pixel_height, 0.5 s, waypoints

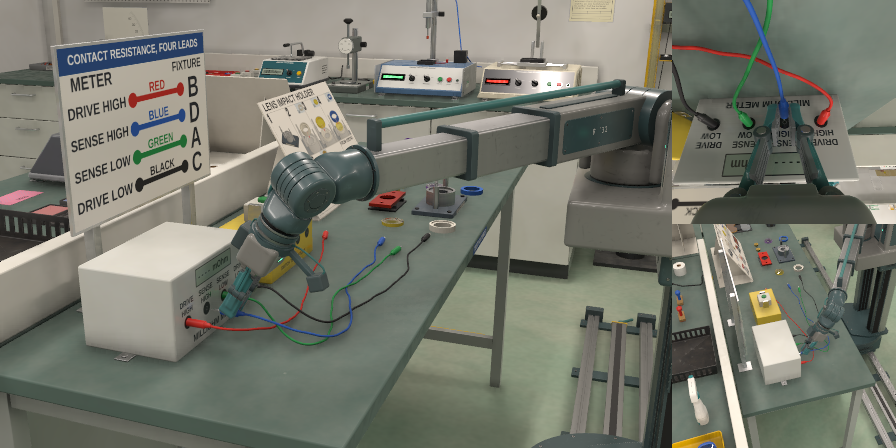R -155 466 1083, -48 86 18, -35 0 -94, 11. Base. Camera 530, 0 30 95, 100 0 0

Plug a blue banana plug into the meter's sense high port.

R224301064500500500489 B500500500
